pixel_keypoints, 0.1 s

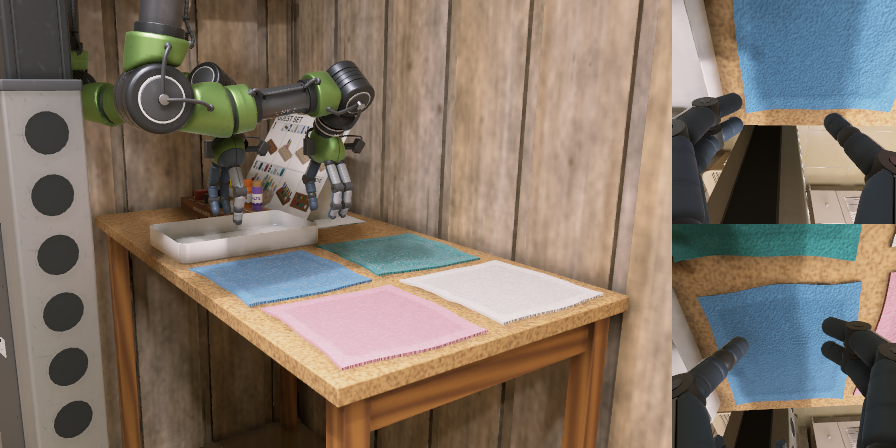R -21 -34 1226, -1 97 22, 58 19 -80, 64, tips 0 -40 145, 12 41 147, -12 41 147. L -199 -24 1182, -1 97 23, 48 21 -85, 71, tips 0 44 145, 12 -44 146, -12 -44 146. Base. Camera 1167, 1 -97 -22

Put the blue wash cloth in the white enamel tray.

R484396502474484500496493504t500505499i500497500m500497500 L396402488408506491389493486t500497500i500503500m500503500 B500500500
